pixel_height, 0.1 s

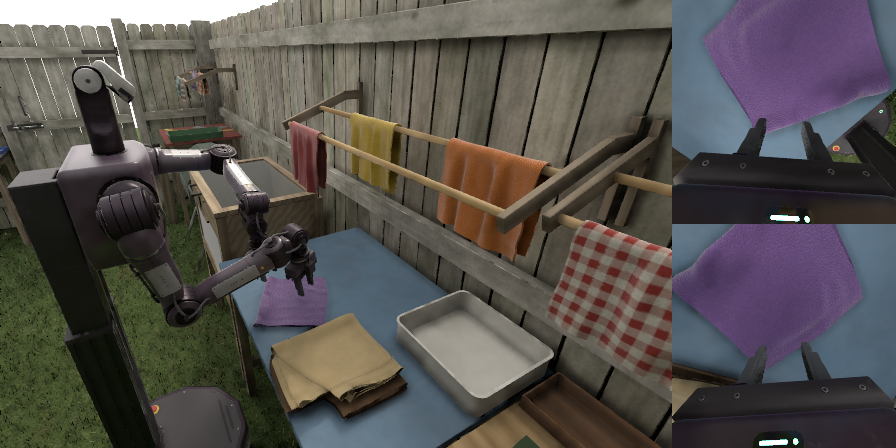R -108 707 966, 10 99 14, 49 -17 85, 47. L -246 708 1050, 10 99 13, -49 17 -86, 49. Base. Camera 811, 0 44 90, 100 1 0

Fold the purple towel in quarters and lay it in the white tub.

R307285101496487501503 L268274101495488502501 B500500500
